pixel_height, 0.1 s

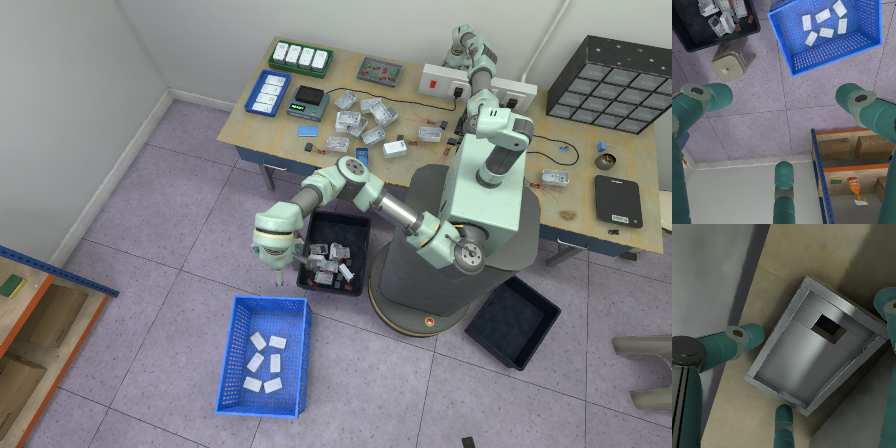R 531 1238 1371, 9 98 20, -41 22 -89, 108, tips 0 -26 147, 70 40 147, -69 40 147. L -173 871 288, -13 99 4, 10 6 -99, 88, tips 0 52 147, 45 -26 147, -45 -26 147. Base. Camera 1275, -2 91 41, 100 2 0

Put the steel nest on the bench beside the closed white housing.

R449073026500500500499t500499500i500500500m500500500 L278260405500500500501t500500500i500500500m500500500 B500500500
